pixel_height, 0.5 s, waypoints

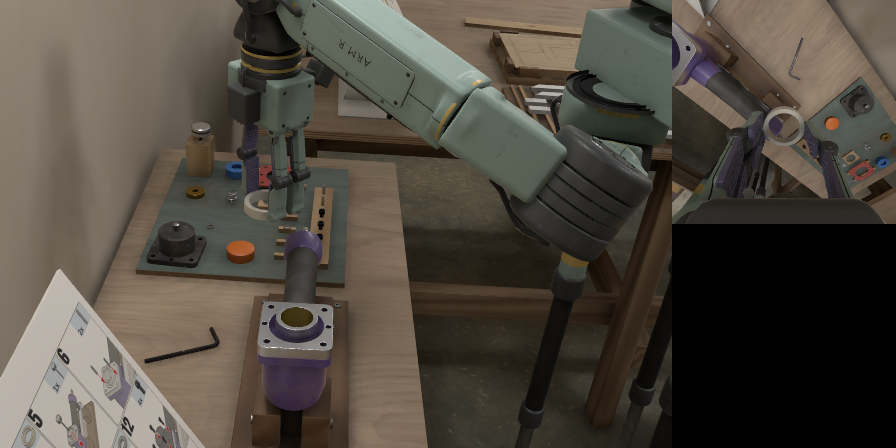R -49 459 814, 0 100 1, -69 -1 72, 50. Camera 666, 3 52 85, 100 -6 0

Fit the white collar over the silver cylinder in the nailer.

R290248225499500500491
